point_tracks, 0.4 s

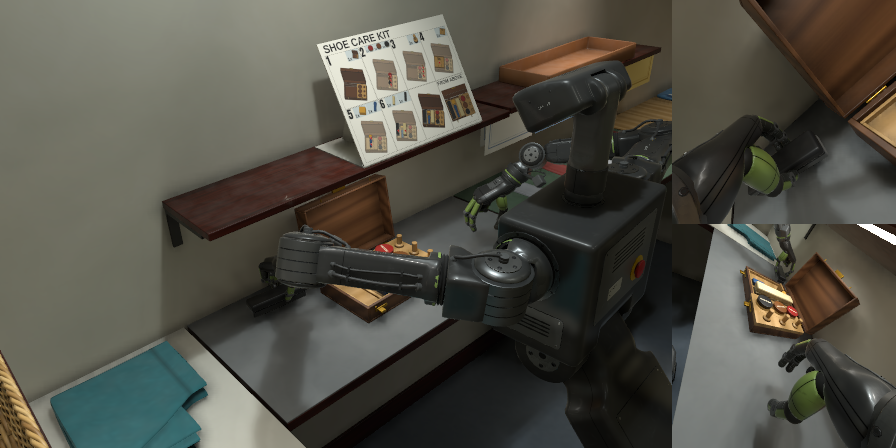R 406 4 1650, -3 88 47, -100 1 -9, 50, tips 15 14 124, 24 79 125, 7 79 125, -10 40 66, -22 38 59. L -132 164 1501, -7 84 54, 56 48 -67, 35, tips 15 -22 124, 24 -71 125, 6 -72 125, -11 -42 56, -22 -42 51. Base. Camera 913, -6 -87 -48
0: (490.9, 184.1, 1.593)
1: (496.8, 224.3, 1.653)
2: (471.6, 224.6, 1.647)
3: (0.015, 0.014, 0.124)
4: (0.024, 0.079, 0.125)
5: (0.007, 0.079, 0.125)
6: (-0.010, 0.040, 0.066)
7: (-0.022, 0.038, 0.059)
10: (282.7, 249.8, 1.436)
11: (287.1, 295.5, 1.482)
12: (276.0, 283.1, 1.519)
13: (0.015, -0.022, 0.124)
14: (0.024, -0.071, 0.125)
15: (0.006, -0.072, 0.125)
16: (-0.011, -0.042, 0.056)
17: (-0.022, -0.042, 0.051)
base: (0.000, 0.000, 0.000)

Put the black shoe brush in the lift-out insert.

0: (491.0, 184.1, 1.593)
1: (496.9, 224.2, 1.652)
2: (471.6, 224.5, 1.646)
4: (0.024, 0.080, 0.125)
7: (-0.021, 0.038, 0.059)
10: (291.3, 257.5, 1.391)
11: (293.1, 301.4, 1.447)
12: (288.2, 290.5, 1.477)
13: (0.017, -0.041, 0.119)
14: (0.022, -0.061, 0.123)
15: (0.006, -0.062, 0.122)
16: (-0.010, -0.042, 0.056)
